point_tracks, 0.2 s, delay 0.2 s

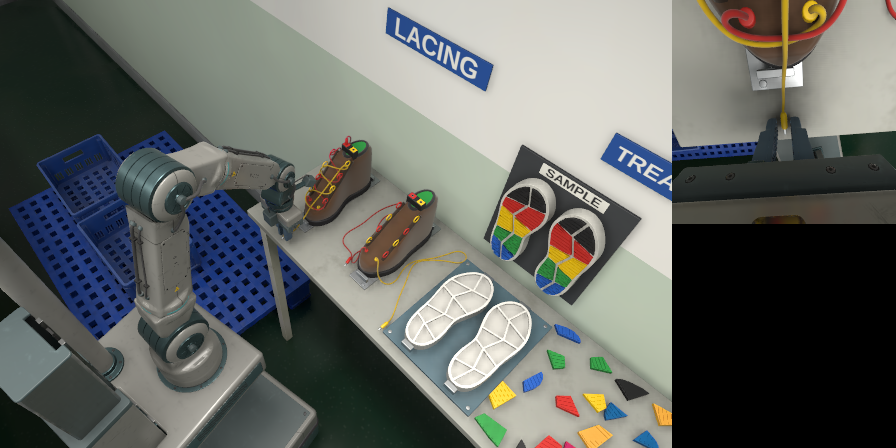R -132 23 1265, 1 61 79, 66 59 -46, 15. Camera 1034, 0 -61 -79
0: (279.5, 202.2, 1.170)
1: (280.1, 227.9, 1.274)
2: (288.4, 236.0, 1.257)

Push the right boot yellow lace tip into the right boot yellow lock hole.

0: (284.5, 200.3, 1.179)
1: (284.7, 225.9, 1.282)
2: (293.0, 233.9, 1.266)
